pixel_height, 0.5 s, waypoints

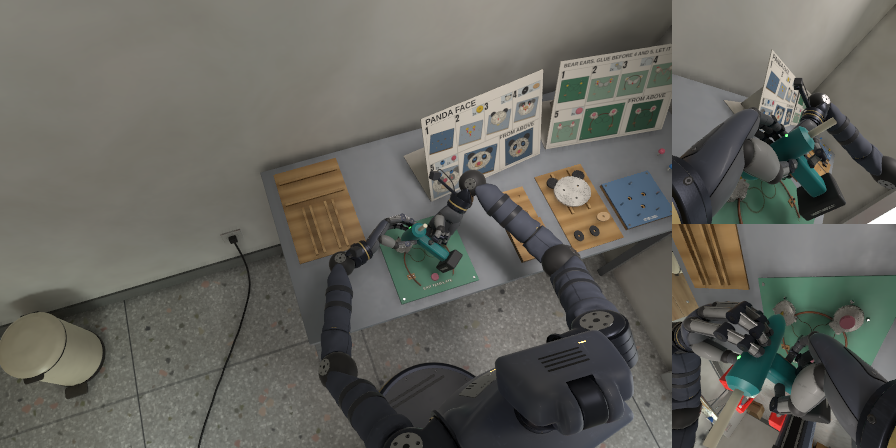R 246 1318 495, -45 7 -89, -18 97 17, 22, tips 17 21 108, 17 70 107, 6 46 62, -10 43 56, -22 42 51. L 204 1297 529, 99 12 -7, -8 15 -99, 35, tips 15 -24 124, 20 -74 125, 3 -75 125, -13 -75 122, -28 -71 109. Base. Camera 1440, -1 92 40, 100 1 0

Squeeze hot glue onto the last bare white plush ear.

R427246119500500500502t500498500i500502500m500500500r500500500l501500500 L413233143500501500485t505459482i500525493m501508498r500506499l501502500 B500500500
